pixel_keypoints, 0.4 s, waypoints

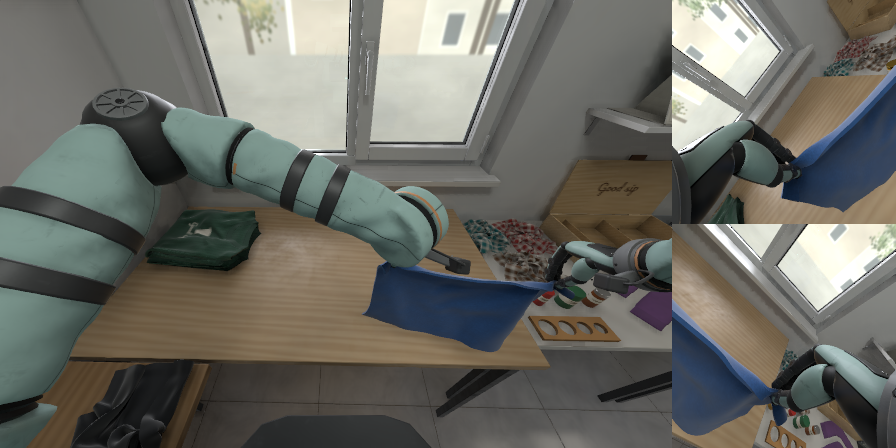R 396 101 404, 1 73 68, 17 -67 72, 0, tips 8 32 105, 17 45 105, 4 46 106. L 113 69 442, 1 73 68, -23 67 -71, 0, tips 15 -31 105, 18 -44 106, 4 -42 104. Base. Head 0 40. Camera 1532, 0 -76 -66

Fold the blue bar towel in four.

R718504571679577560676568549t506520492i499489495m500493497 L533483538527556529528544529t500479491i498516493m501502498 B500500500
